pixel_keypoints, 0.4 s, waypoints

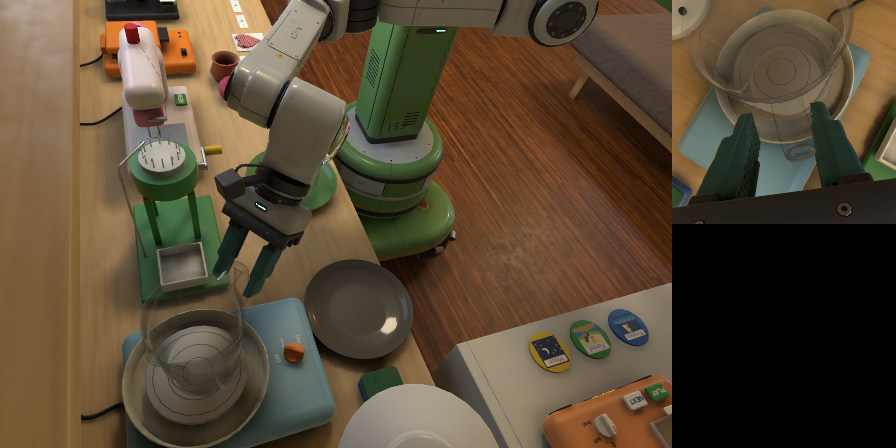R -128 69 597, -44 86 27, -83 -50 25, 41. Camera 733, 14 -62 -77

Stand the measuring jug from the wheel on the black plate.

R370440484364577491349571465
